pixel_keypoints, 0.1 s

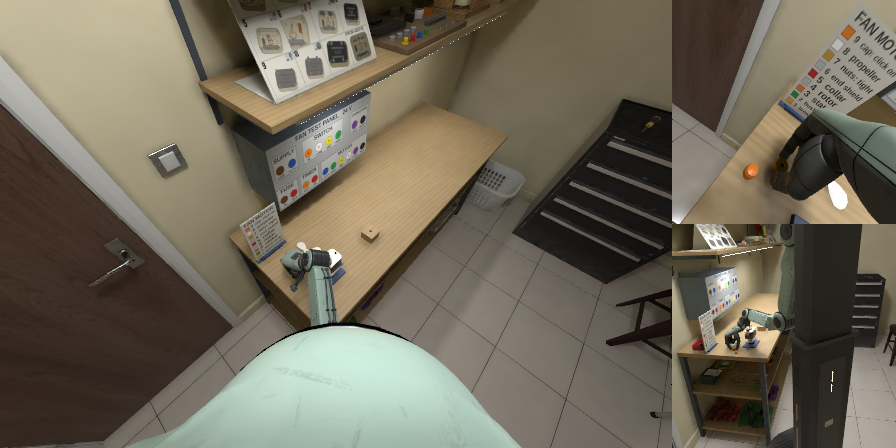R -163 203 1026, 0 61 79, -74 -54 41, 10, tips 20 36 149, 21 78 150, 8 52 89, -13 48 80. Base. Head 5 52. Camera 956, 0 -62 -79

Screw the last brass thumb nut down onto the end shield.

R454552500460577502457572498t499500500i499498500m500500500r500500499 B500500500 E501500
